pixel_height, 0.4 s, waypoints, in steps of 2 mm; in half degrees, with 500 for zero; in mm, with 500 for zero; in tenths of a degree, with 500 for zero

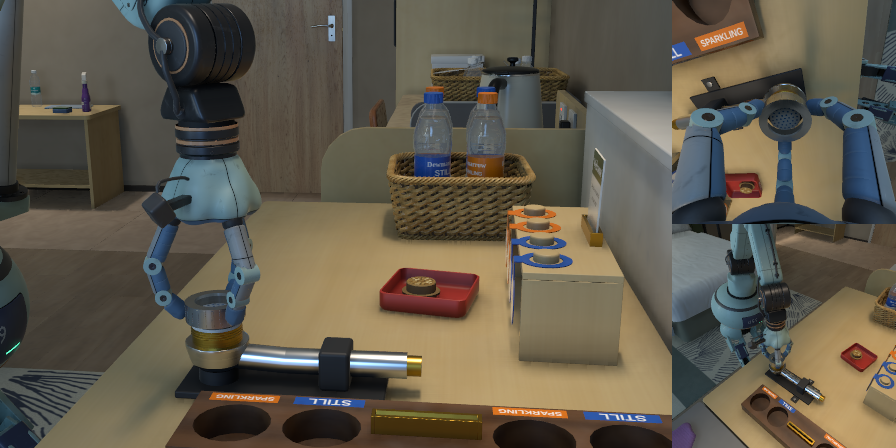R -122 291 804, 1 100 -1, -62 1 79, 51, tips 0 -32 145, 30 18 146, -27 17 146. Base. Camera 1179, 0 25 97, 100 1 0

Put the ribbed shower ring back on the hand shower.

R217310440500500500485t500537480i454473466m544473465 B500500500
